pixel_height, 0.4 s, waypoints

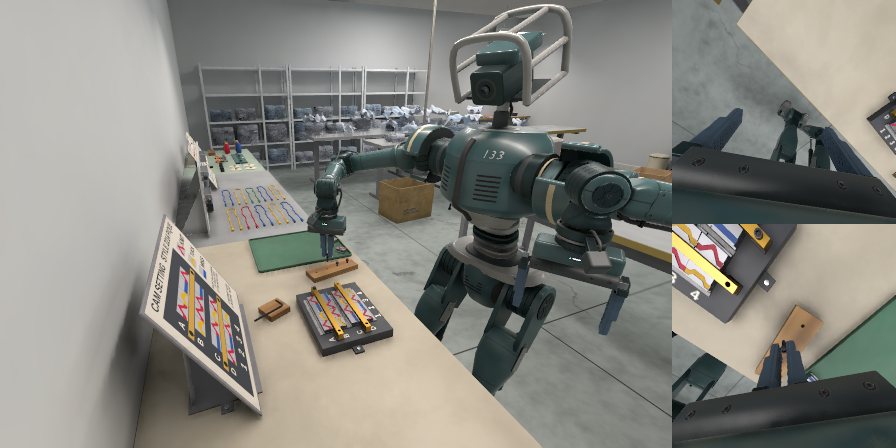R -30 481 933, 0 100 0, -97 0 24, 9. L 365 342 450, 0 100 0, -80 0 60, 110. Base. Camera 574, 0 38 92, 100 0 0

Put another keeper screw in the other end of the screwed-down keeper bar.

R328262095500423501491 L558310232 B500500500
